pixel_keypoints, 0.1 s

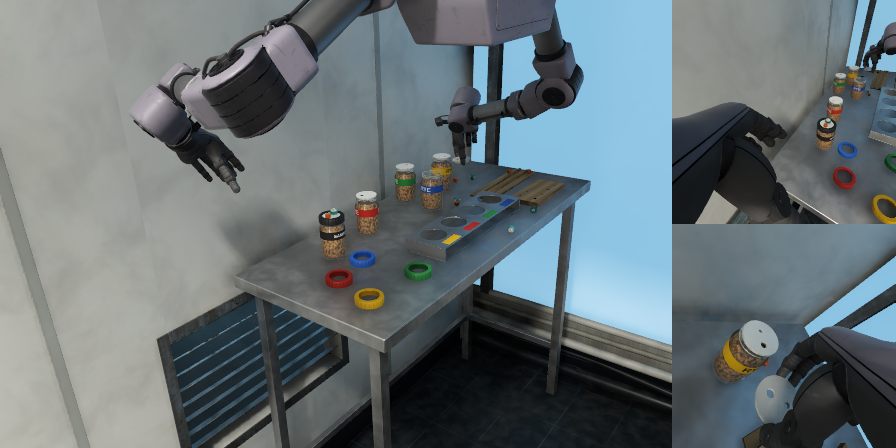R 393 -209 1847, 16 91 38, 7 -40 92, 50, tips 15 13 124, 23 78 125, 5 78 125, -12 42 56, -28 39 51. L -201 -92 1178, 55 74 39, 15 38 -91, 96, tips 15 12 123, 26 -105 124, 5 -106 125, -16 -106 122, -40 -102 103. Base. Camera 687, -7 -92 -39

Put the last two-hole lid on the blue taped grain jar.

R612341481616401486612394480t501518498i499491499m500490498r500500500l500500500 L361359500399444500399417500t500500500
